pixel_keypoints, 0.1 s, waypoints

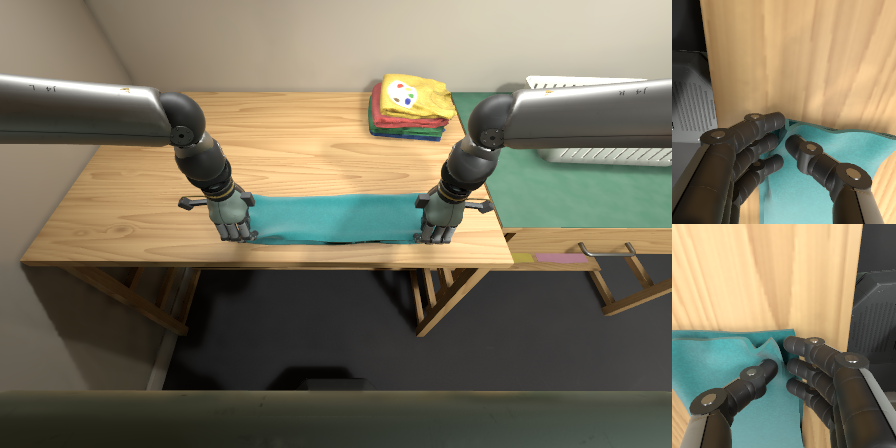R 212 19 679, -7 54 84, -1 84 -54, 8, tips 0 -15 144, 23 9 146, 0 11 146, -23 8 146. L -215 14 682, 5 54 84, 1 -84 54, 6, tips 0 10 144, 23 -8 146, 0 -13 147, -23 -6 145. Base. Head 0 55. Camera 596, 0 -57 -82

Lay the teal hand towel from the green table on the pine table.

R608464498587500503590521494t500496502i500507500m500506500r500508501 L390462500411496506407519495t500510501i500491500m500495498r500483501 B500500500 E500499
